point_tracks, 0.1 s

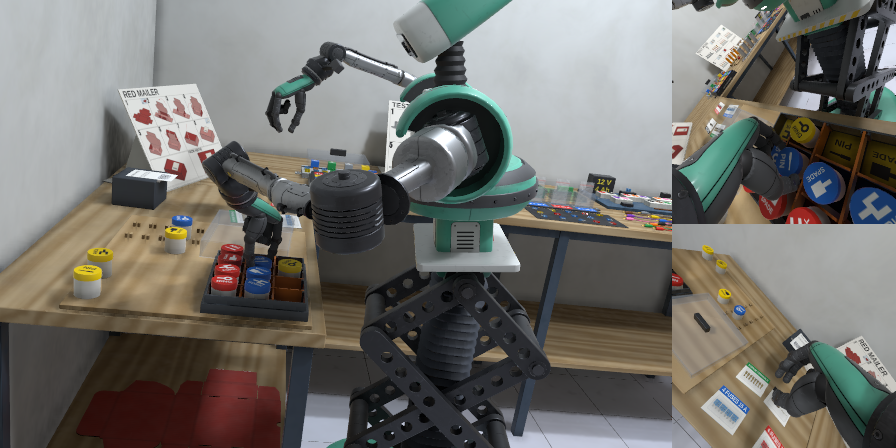R -128 -244 1673, -14 95 28, -94 -3 -35, 16, tips 15 31 124, 24 62 125, 6 62 125, -10 40 66, -22 39 59. L -143 66 1263, -13 95 29, -55 18 -82, 26, tips 16 -19 124, 15 -73 126, 6 -45 63, -10 -42 56, -22 -41 51. Camera 1298, 13 -95 -28
0: (289.9, 77.9, 1.639)
1: (291.1, 126.6, 1.680)
2: (277.3, 125.4, 1.667)
3: (0.015, 0.031, 0.124)
4: (0.024, 0.062, 0.125)
5: (0.006, 0.062, 0.125)
6: (-0.010, 0.040, 0.066)
7: (-0.022, 0.039, 0.059)
10: (266.3, 197.5, 1.228)
11: (252.0, 260.6, 1.244)
12: (267.3, 255.3, 1.282)
13: (0.016, -0.019, 0.124)
14: (0.015, -0.073, 0.126)
15: (0.006, -0.045, 0.063)
16: (-0.010, -0.042, 0.056)
17: (-0.022, -0.041, 0.051)

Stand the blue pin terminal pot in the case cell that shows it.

0: (289.9, 77.9, 1.639)
1: (291.1, 126.6, 1.679)
2: (277.3, 125.4, 1.667)
3: (0.015, 0.032, 0.124)
5: (0.006, 0.061, 0.125)
7: (-0.021, 0.039, 0.059)
10: (266.3, 197.5, 1.228)
11: (251.9, 260.6, 1.244)
12: (267.6, 255.2, 1.282)
13: (0.015, -0.017, 0.124)
14: (0.015, -0.074, 0.126)
16: (-0.011, -0.043, 0.056)
17: (-0.021, -0.041, 0.052)
